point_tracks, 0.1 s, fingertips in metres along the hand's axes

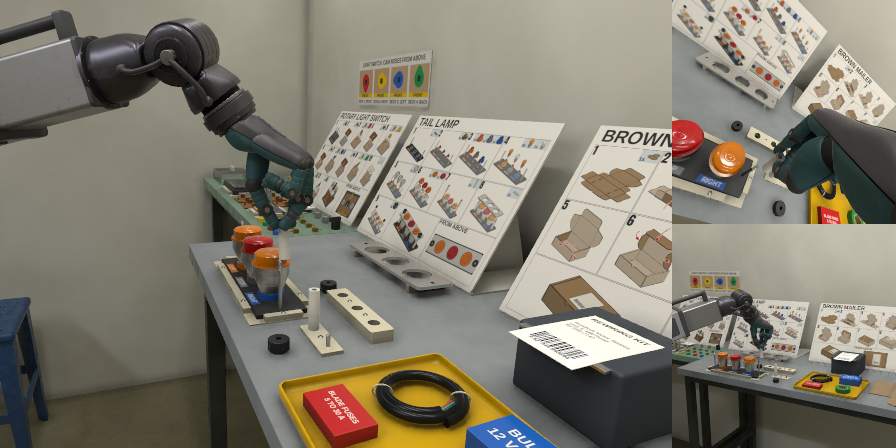R -70 -6 650, -2 97 23, 98 -3 21, 2, tips 14 39 121, 24 60 122, 6 50 121, -8 29 64, -17 31 57. Base. Camera 282, 3 -97 -23
0: (280.2, 124.0, 0.623)
1: (272.4, 218.9, 0.648)
2: (289.1, 218.4, 0.653)
3 thumb: (0.014, 0.039, 0.121)
4 index: (0.024, 0.060, 0.122)
5 middle: (0.006, 0.050, 0.121)
6 ring: (-0.008, 0.029, 0.064)
7 little: (-0.017, 0.031, 0.057)
base: (0.000, 0.000, 0.000)

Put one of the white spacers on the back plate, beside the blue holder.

0: (279.5, 123.9, 0.623)
1: (272.1, 218.5, 0.650)
2: (287.6, 218.0, 0.654)
3 thumb: (0.016, 0.045, 0.119)
4 index: (0.022, 0.053, 0.120)
5 middle: (0.006, 0.052, 0.122)
